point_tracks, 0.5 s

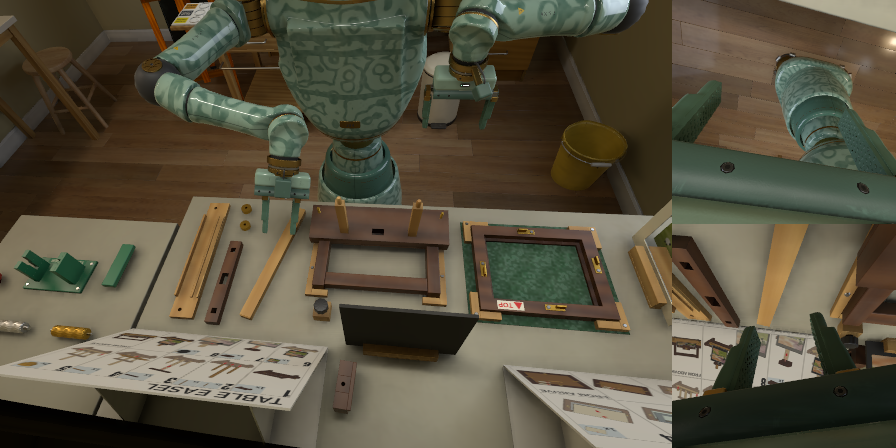R -123 8 791, -12 94 31, 98 6 19, 48. L 256 -222 797, 7 57 82, -99 -5 13, 110. Base. Camera 1584, -8 -58 -81
0: (282.4, 171.7, 0.754)
1: (262.2, 225.5, 0.785)
2: (293.9, 227.4, 0.797)
10: (464.6, 70.4, 0.699)
11: (422.3, 120.3, 0.805)
12: (483.9, 121.3, 0.789)
base: (0.000, 0.000, 0.000)

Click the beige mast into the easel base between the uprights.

0: (274.5, 183.7, 0.751)
1: (256.6, 232.9, 0.804)
2: (284.5, 240.6, 0.787)
10: (464.6, 70.4, 0.699)
11: (422.3, 120.3, 0.805)
12: (483.9, 121.4, 0.789)
